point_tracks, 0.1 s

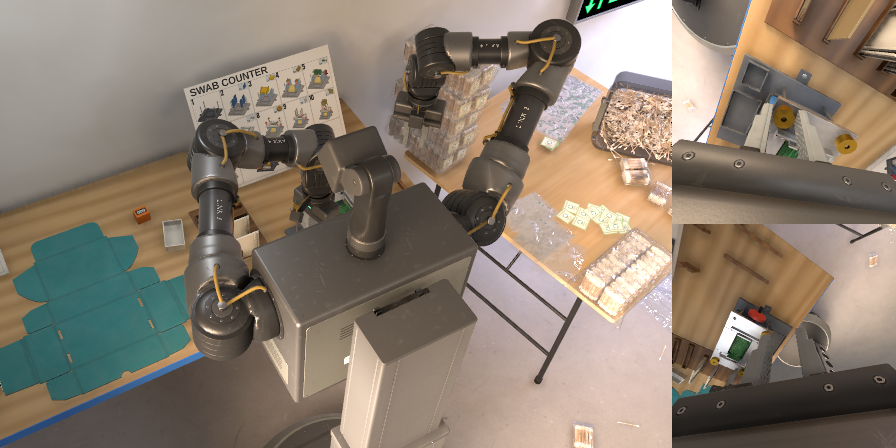R 184 -197 1799, -5 64 77, 96 24 -13, 29. L -50 15 1845, -5 64 77, -70 -58 43, 28. Base. Camera 1557, 5 -64 -77
0: (420.2, 100.4, 1.707)
1: (403.1, 136.8, 1.802)
2: (423.3, 141.4, 1.796)
10: (315.9, 196.4, 1.753)
11: (307.5, 223.7, 1.856)
12: (321.1, 235.2, 1.835)
base: (0.000, 0.000, 0.000)

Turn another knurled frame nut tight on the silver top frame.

0: (420.1, 100.3, 1.707)
1: (403.1, 136.7, 1.802)
2: (423.3, 141.3, 1.796)
10: (315.9, 196.3, 1.753)
11: (311.7, 226.8, 1.850)
12: (316.9, 231.9, 1.841)
